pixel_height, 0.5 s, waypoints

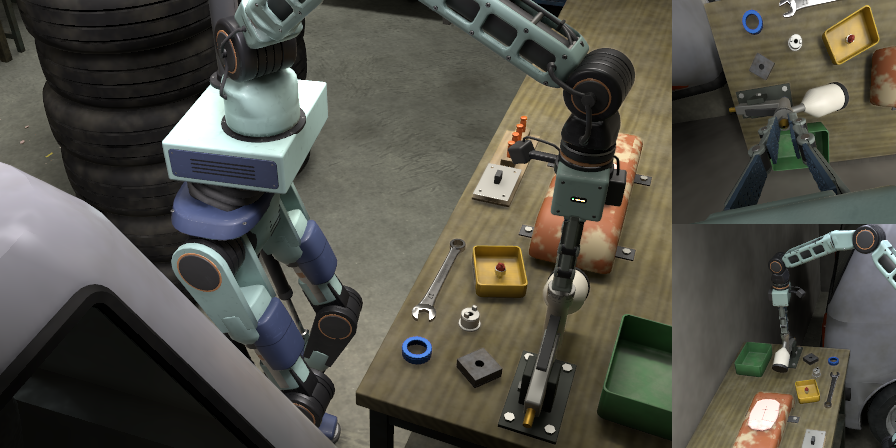R 284 705 797, 0 100 -1, 31 1 95, 16. Base. Camera 899, -2 61 79, 100 4 0

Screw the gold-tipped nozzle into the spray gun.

R563271193500626499484 B500500500
